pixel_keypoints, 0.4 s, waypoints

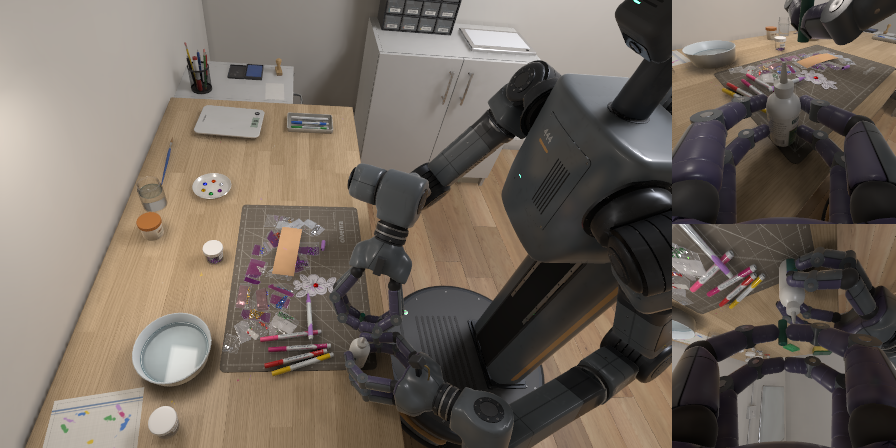R 44 198 749, -29 94 17, 93 32 -16, 6, tips 22 -14 157, 22 12 157, -22 8 155, -22 -8 155. L 52 271 822, -77 -25 59, 62 -55 57, 35, tips 22 26 176, 22 -28 176, -22 -28 176, -22 27 176. Camera 834, 10 -66 -74

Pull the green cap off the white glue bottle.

R533555609505624609512631608t500504498i500496498m500498499r500502499 L578737495538674504516716486t500516500i500486500m500486500r500515500
